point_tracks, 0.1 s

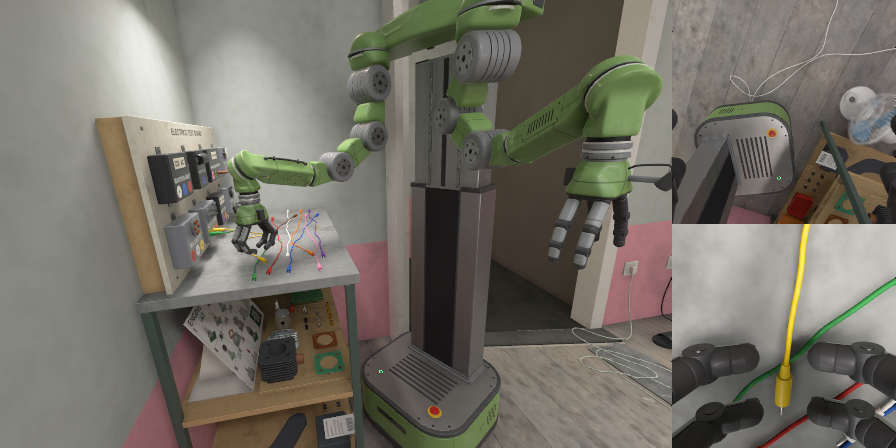R -239 83 914, 7 96 27, 63 -25 73, 26, tips 19 -21 130, 18 21 131, -18 21 131, -18 -21 131. L 437 40 523, 7 96 29, -86 20 -47, 126, tips 18 74 147, 18 -74 147, -18 -74 147, -18 74 147. Base. Camera 1199, -7 -96 -28
0: (250.6, 212.0, 0.881)
1: (249.9, 252.9, 0.897)
2: (262.2, 248.1, 0.930)
3: (0.019, -0.021, 0.130)
4: (0.018, 0.021, 0.131)
5: (-0.018, 0.021, 0.131)
6: (-0.018, -0.021, 0.131)
10: (599.7, 176.8, 0.489)
11: (566.0, 256.6, 0.489)
12: (605.5, 236.6, 0.558)
13: (0.018, 0.074, 0.147)
14: (0.018, -0.074, 0.147)
15: (-0.018, -0.074, 0.147)
16: (-0.018, 0.074, 0.147)
base: (0.000, 0.000, 0.000)

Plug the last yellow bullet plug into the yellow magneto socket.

0: (250.6, 218.4, 0.884)
1: (251.0, 258.6, 0.905)
2: (263.9, 253.3, 0.936)
3: (0.019, -0.021, 0.131)
10: (599.5, 176.8, 0.489)
11: (565.8, 256.8, 0.489)
12: (605.4, 236.7, 0.557)
base: (0.000, 0.000, 0.001)
